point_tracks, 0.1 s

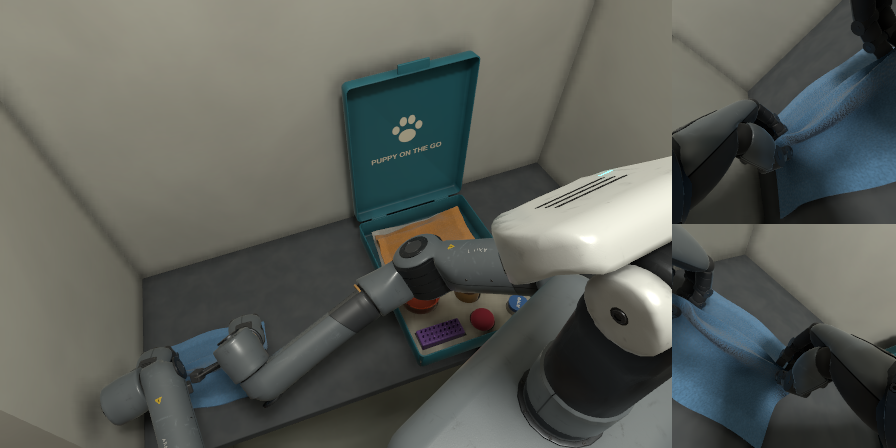R -189 277 945, 10 65 75, -27 -71 65, 3, tips 17 42 121, 25 62 124, 6 60 124, -14 43 56. L -358 340 951, 5 64 77, 28 73 -63, 3, tips 18 -43 121, 25 -65 125, 6 -60 124, -14 -43 56. Base. Camera 930, -9 -64 -76
0: (234.1, 322.9, 0.855)
1: (249.8, 353.6, 0.938)
2: (248.3, 344.3, 0.953)
3: (0.017, 0.042, 0.121)
4: (0.025, 0.062, 0.124)
5: (0.006, 0.060, 0.124)
6: (-0.014, 0.043, 0.056)
10: (152.9, 354.6, 0.859)
11: (173.6, 381.6, 0.944)
12: (173.1, 371.6, 0.958)
13: (0.018, -0.043, 0.121)
14: (0.025, -0.065, 0.125)
15: (0.006, -0.060, 0.124)
16: (-0.014, -0.043, 0.056)
base: (0.000, 0.000, 0.000)

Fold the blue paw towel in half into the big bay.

0: (233.6, 322.2, 0.853)
1: (249.3, 352.4, 0.936)
2: (248.1, 344.3, 0.949)
3: (0.020, 0.060, 0.113)
4: (0.024, 0.051, 0.121)
5: (0.006, 0.049, 0.119)
6: (-0.013, 0.042, 0.057)
10: (152.9, 356.4, 0.860)
11: (173.7, 383.3, 0.944)
12: (173.3, 374.8, 0.957)
13: (0.020, -0.059, 0.114)
14: (0.024, -0.049, 0.120)
15: (0.006, -0.050, 0.120)
